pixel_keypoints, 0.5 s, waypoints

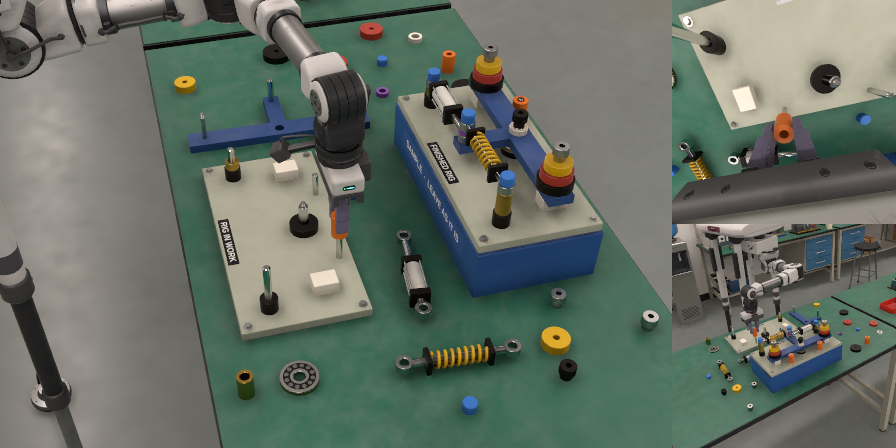R 5 -9 1399, 0 74 68, -25 -65 71, 25. Base. Camera 1837, -1 -74 -67

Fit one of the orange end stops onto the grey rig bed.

R502404505504502511501489498 B500500500
